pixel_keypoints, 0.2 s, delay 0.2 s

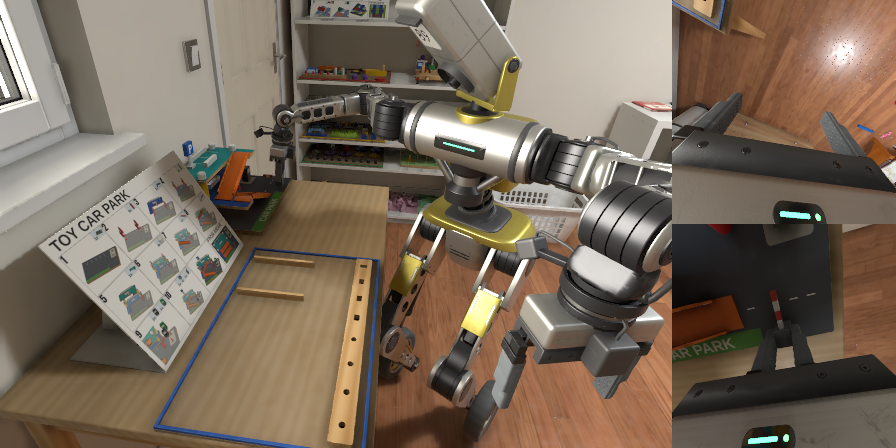R -193 -163 1350, -14 84 53, 14 -51 85, 21. L 238 180 432, -2 86 52, 99 -4 11, 110. Base. Camera 613, 2 -86 -51

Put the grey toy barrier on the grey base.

R445381502442431509443428496 L755622500 B500500500
